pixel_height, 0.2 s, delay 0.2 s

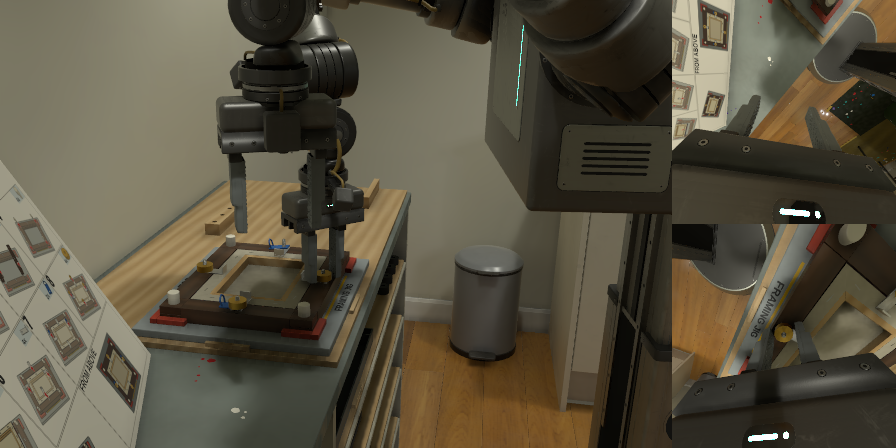R -16 413 1010, 0 100 0, -85 0 -53, 30. L -57 236 722, 0 100 0, 97 0 23, 64. Base. Camera 472, 0 32 95, 100 -1 0

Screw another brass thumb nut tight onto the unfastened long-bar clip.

R322270060500434500487 L277216236 B500500500
